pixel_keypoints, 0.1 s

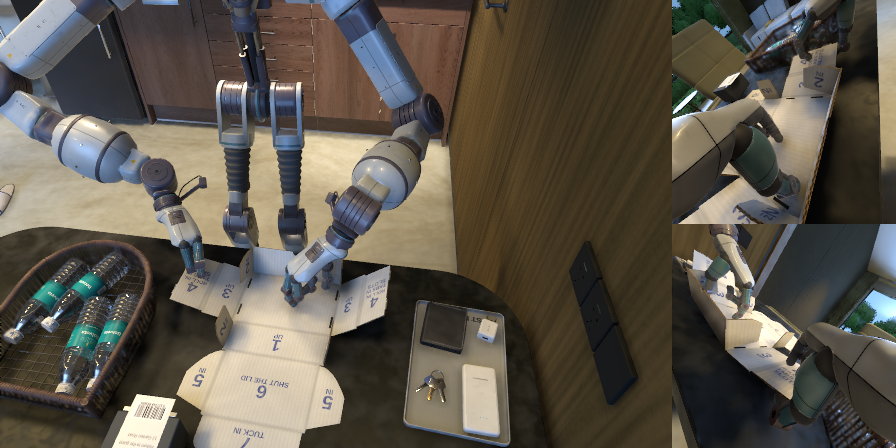R -332 117 1137, 17 91 37, 39 28 -87, 32, tips 24 22 136, 24 94 138, 8 54 93. L -64 162 1107, 0 71 70, 83 -39 40, 45, tips 22 -12 154, 20 -102 154, 8 -54 91. Base. Camera 910, 0 -72 -70

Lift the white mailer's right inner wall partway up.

R350485466363548468366559473t500500500i500500500m500500501 L471556513486595513460615512t499501500i501498500m500500500 B500500500
